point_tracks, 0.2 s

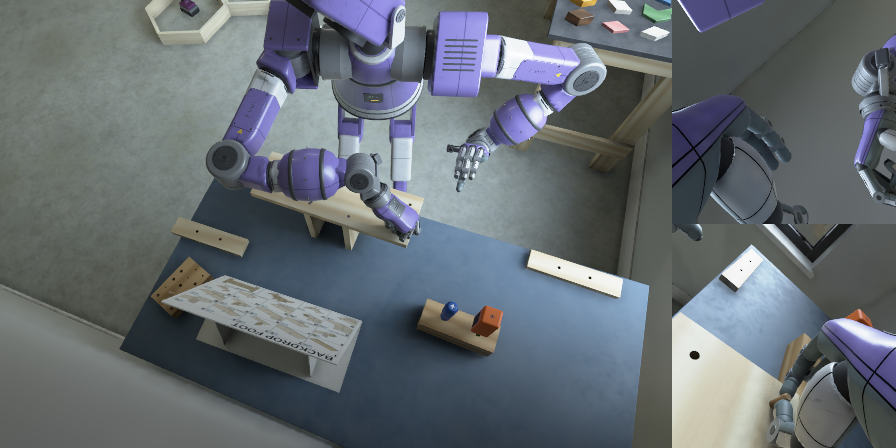R 160 24 1084, 5 55 83, 88 36 -29, 0, tips 18 36 106, 19 54 107, 6 45 63, -11 43 55. L 307 -108 1079, -35 87 -34, 23 44 87, 45, tips 15 -17 124, 21 -76 125, 4 -77 125, -13 -76 122. Base. Camera 1194, -8 -41 -91
0: (403.2, 204.1, 0.985)
1: (395.5, 231.1, 1.087)
2: (403.0, 234.0, 1.082)
3: (0.018, 0.036, 0.106)
4: (0.019, 0.054, 0.107)
5: (0.006, 0.045, 0.063)
6: (-0.011, 0.043, 0.055)
10: (470.6, 140.6, 1.120)
11: (458.5, 186.2, 1.107)
12: (459.0, 172.6, 1.051)
13: (0.015, -0.017, 0.124)
14: (0.021, -0.076, 0.125)
15: (0.004, -0.077, 0.125)
16: (-0.013, -0.076, 0.122)
base: (0.000, 0.000, 0.000)

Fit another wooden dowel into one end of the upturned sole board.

0: (403.2, 204.9, 0.988)
1: (395.4, 231.6, 1.091)
2: (403.0, 234.6, 1.085)
3: (0.020, 0.042, 0.104)
4: (0.020, 0.048, 0.104)
6: (-0.011, 0.044, 0.055)
10: (470.6, 140.6, 1.120)
11: (458.5, 186.2, 1.107)
12: (459.1, 172.6, 1.051)
16: (-0.013, -0.077, 0.122)
